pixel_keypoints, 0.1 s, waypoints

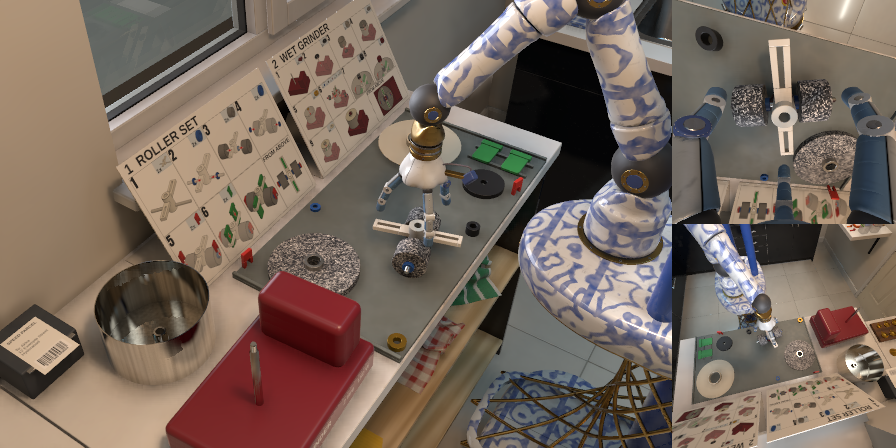R 165 -20 1479, -1 76 65, -78 40 -48, 140, tips 0 -78 148, 67 39 148, -68 40 148. Base. Camera 1961, 1 -74 -67

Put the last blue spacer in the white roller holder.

R586411501610460502551510499t500494498i503502498m497502499 B500500500
